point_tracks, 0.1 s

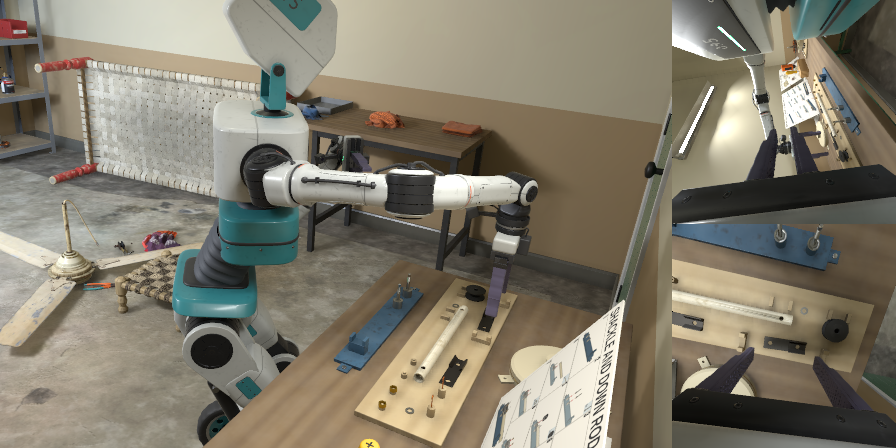R 359 166 1296, -6 92 38, 41 -33 85, 108. L 77 -127 1512, 22 39 -90, -6 92 38, 24. Base. Camera 701, 6 -92 -38
0: (505.4, 248.9, 1.250)
1: (490.7, 310.5, 1.242)
2: (500.9, 285.6, 1.351)
10: (353.3, 160.9, 1.620)
11: (363.9, 182.3, 1.521)
12: (365.3, 166.0, 1.504)
base: (0.000, 0.000, 0.000)

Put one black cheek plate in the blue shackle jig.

0: (504.2, 249.9, 1.252)
1: (489.4, 311.5, 1.244)
2: (499.7, 286.5, 1.353)
